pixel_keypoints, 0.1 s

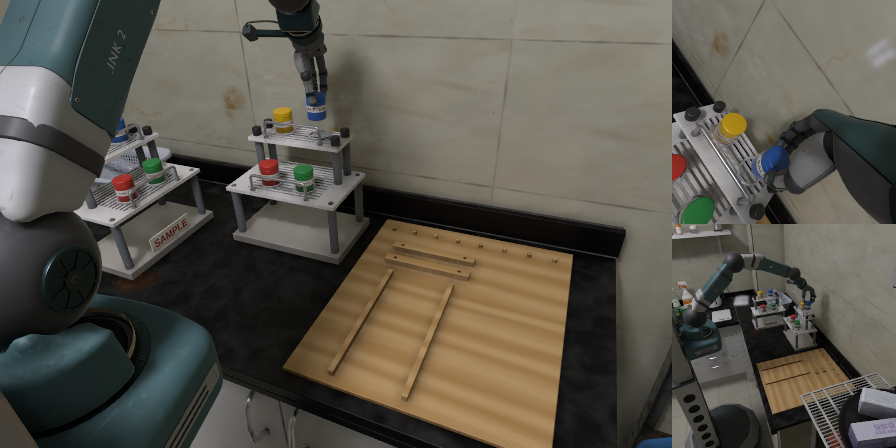R -41 -261 955, 13 85 51, 20 -53 83, 34, tips 15 21 124, 24 70 126, 6 69 125. Base. Camera 601, -6 -84 -53

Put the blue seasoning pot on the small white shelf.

R469213499477310506481302493t502517497i499492498m500492498 B500500500
